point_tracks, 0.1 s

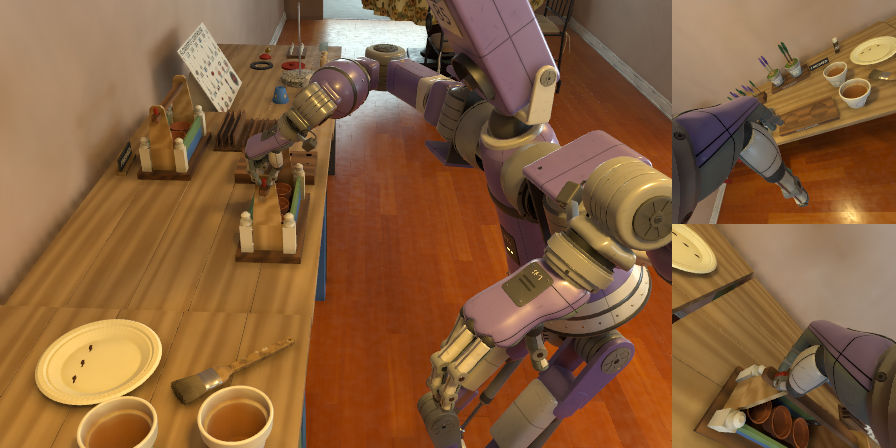R -158 -96 1386, -5 71 71, -100 -7 0, 0, tips 16 36 124, 16 58 125, 7 44 66, -10 42 59. L 159 153 651, -1 85 53, 96 -14 24, 96, tips 15 12 123, 21 -106 124, 4 -106 125, -13 -107 122. Base. Camera 1663, 1 -85 -53
0: (261.4, 135.5, 1.301)
1: (267.7, 179.7, 1.386)
2: (258.5, 179.1, 1.386)
3: (0.016, 0.036, 0.124)
4: (0.016, 0.058, 0.125)
5: (0.007, 0.044, 0.066)
6: (-0.010, 0.042, 0.059)
10: (506.5, 277.4, 0.588)
11: (538.4, 360.2, 0.665)
12: (436.8, 381.6, 0.638)
13: (0.015, 0.012, 0.123)
14: (0.021, -0.106, 0.124)
15: (0.004, -0.106, 0.125)
16: (-0.013, -0.107, 0.122)
base: (0.000, 0.000, 0.000)

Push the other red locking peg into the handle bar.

0: (261.4, 135.5, 1.301)
1: (267.6, 179.7, 1.386)
2: (258.6, 179.1, 1.385)
3: (0.016, 0.038, 0.124)
4: (0.016, 0.056, 0.125)
10: (506.4, 277.5, 0.588)
11: (538.3, 360.3, 0.665)
12: (436.7, 381.7, 0.638)
